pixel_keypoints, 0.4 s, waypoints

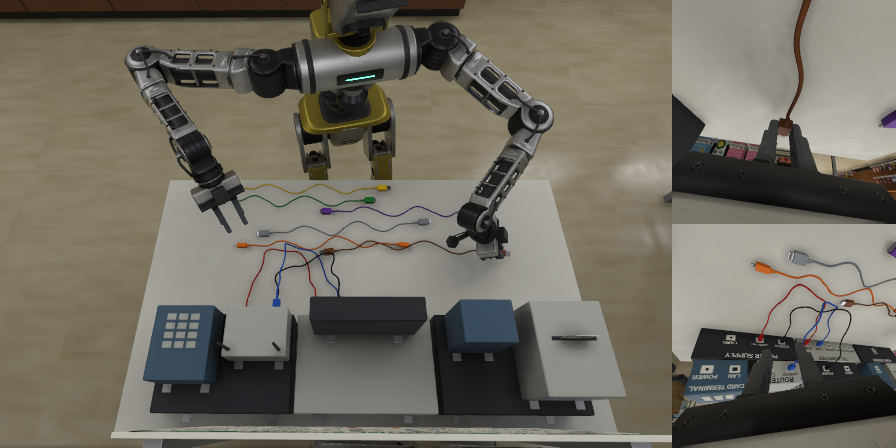R -249 -1 985, 31 80 50, 85 -47 23, 33. L 449 75 1092, 58 43 69, 14 -89 44, 17. Base. Camera 1864, -1 -44 -90

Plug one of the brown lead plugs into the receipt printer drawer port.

R377436500 L665499467677540452674548460 B500500500
